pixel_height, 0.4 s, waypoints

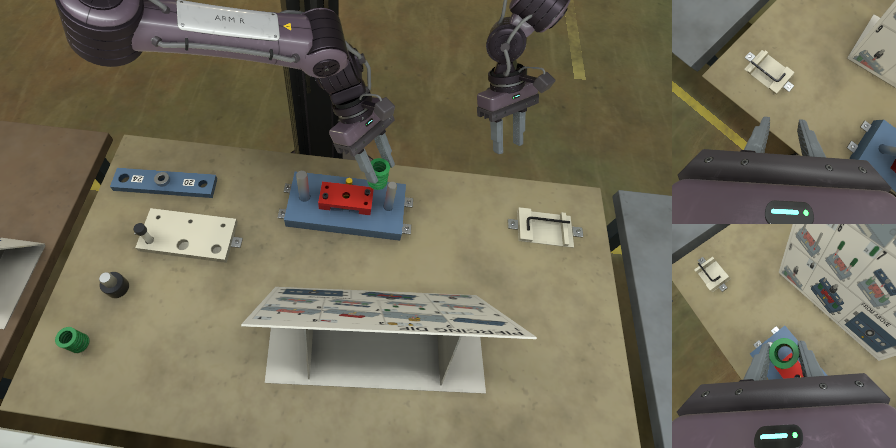R 79 705 489, 38 85 -36, -68 -1 -73, 39. L 354 749 582, 22 86 -45, -90 0 -43, 40. Base. Camera 902, 0 89 47, 100 1 0

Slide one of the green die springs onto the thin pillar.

R395167179500490499490 L507142153 B500500500
